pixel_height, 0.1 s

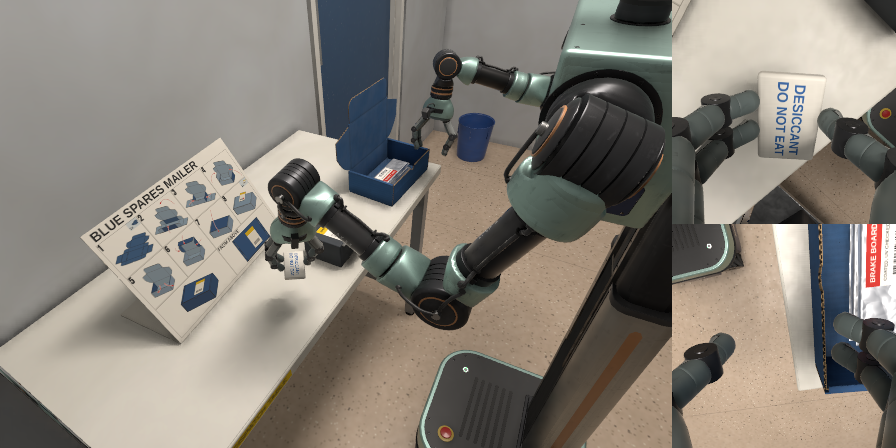R 251 614 1069, -10 99 -14, -79 0 61, 68, tips 0 -43 145, 12 42 147, -12 42 147. L -131 621 620, -15 97 18, 98 13 16, 40, tips 0 32 145, 12 -25 146, -12 -25 147. Base. Camera 750, -4 64 76, 100 6 0

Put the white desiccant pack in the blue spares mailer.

R431146135500500500501t500500500i500500500m500500500 L292259130500500500485t500488497i500508498m500508498 B493498460
